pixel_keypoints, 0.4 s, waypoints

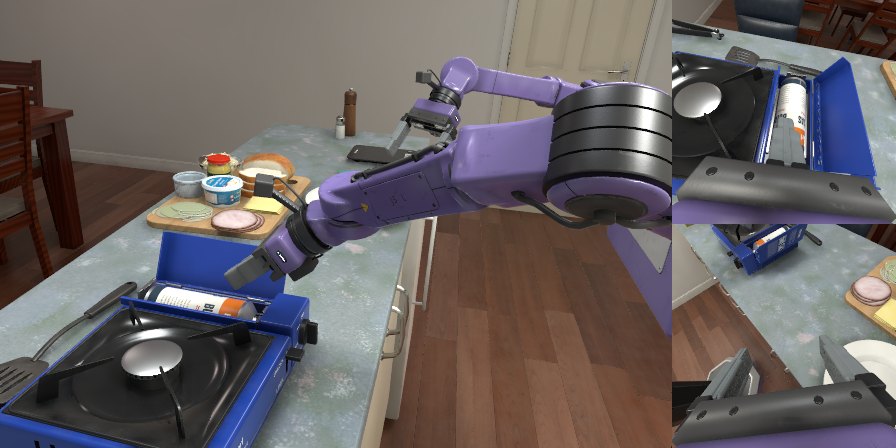R 158 -145 1147, -52 83 -18, -73 -33 60, 94. L -141 75 787, -78 48 41, 25 -37 90, 0. Camera 522, 5 -92 -39

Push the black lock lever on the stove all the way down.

R602327500597405500553385500 L539576426464618429460630427
